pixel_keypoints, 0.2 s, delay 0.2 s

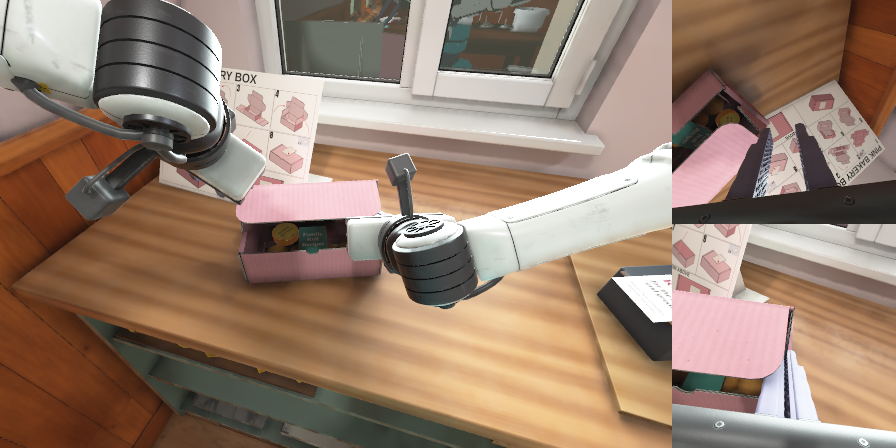R 69 -9 525, -7 -17 98, 100 -5 6, 2. L -175 -62 427, -28 10 95, -81 -55 -18, 30. Base. Camera 454, 0 -75 -66

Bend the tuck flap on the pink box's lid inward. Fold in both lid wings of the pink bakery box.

R557511501535491501544490500 L423340537411400534430441499 B500500500
